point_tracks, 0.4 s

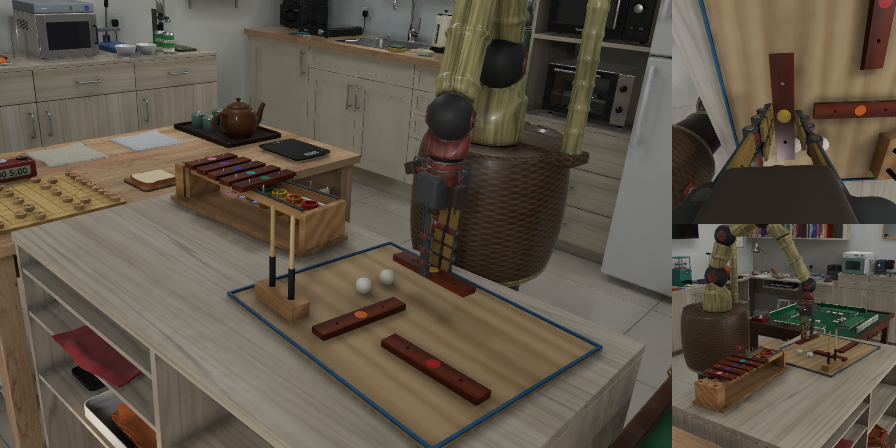R 183 72 1213, -5 92 38, -78 20 -59, 33. Base. Camera 607, 5 -92 -38
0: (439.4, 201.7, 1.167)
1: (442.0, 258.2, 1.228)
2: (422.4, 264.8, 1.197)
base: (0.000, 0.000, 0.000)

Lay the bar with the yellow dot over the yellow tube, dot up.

0: (403.1, 165.5, 1.208)
1: (402.3, 224.0, 1.258)
2: (393.2, 225.1, 1.250)
